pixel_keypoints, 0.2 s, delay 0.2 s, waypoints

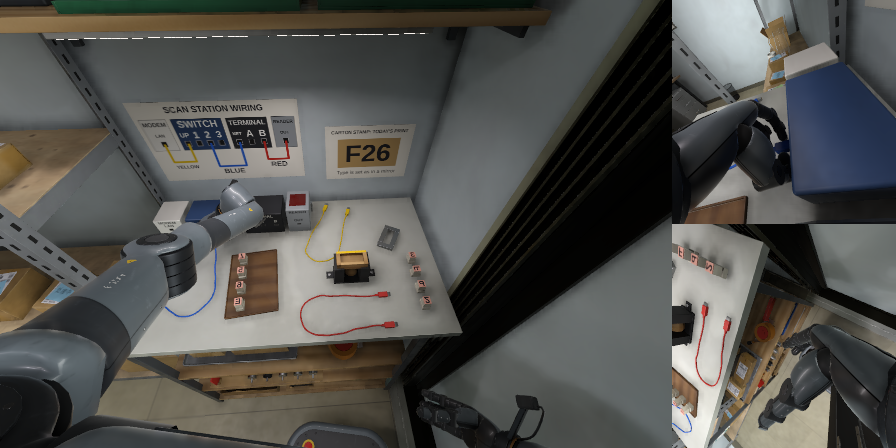R 186 377 529, -91 -6 41, 36 39 85, 96, tips 17 -13 122, 29 106 123, 6 107 125, -18 107 121. L -402 33 881, -8 48 87, 94 -26 23, 8, tips 16 -30 107, 25 -63 109, 6 -45 69, -13 -40 63. Base. Head 6 48. Camera 708, 0 -67 -74

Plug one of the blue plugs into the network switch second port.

R655803500r500500500 L369499483389513495377518495t500500500i500499500m500501505r500500503 B500500501
